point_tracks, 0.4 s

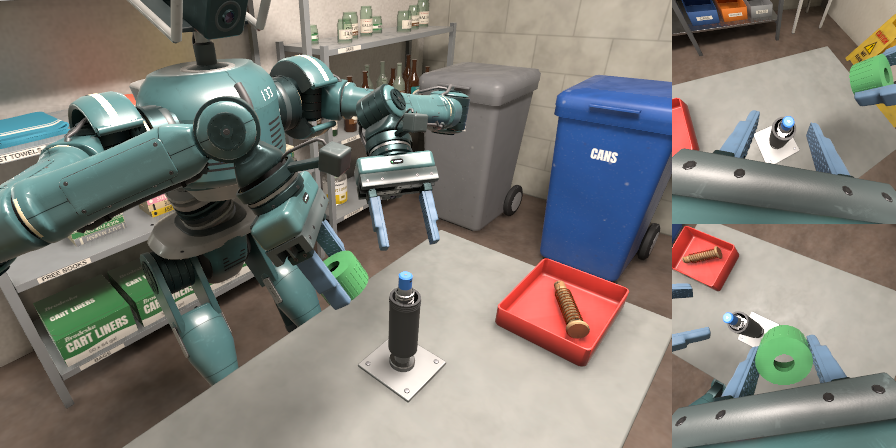R 6 64 500, 54 77 35, -13 48 -87, 57. L 100 19 597, 15 94 -32, -99 12 -10, 60. Base. Camera 537, -4 -87 -50
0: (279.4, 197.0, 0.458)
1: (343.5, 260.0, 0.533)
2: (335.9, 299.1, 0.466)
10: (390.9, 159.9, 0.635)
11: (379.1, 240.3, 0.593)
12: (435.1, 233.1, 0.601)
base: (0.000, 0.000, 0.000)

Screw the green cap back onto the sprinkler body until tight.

0: (347.3, 181.4, 0.483)
1: (372.6, 252.5, 0.566)
2: (372.6, 283.4, 0.507)
10: (421.6, 133.3, 0.677)
11: (420.0, 207.5, 0.634)
12: (469.0, 198.5, 0.650)
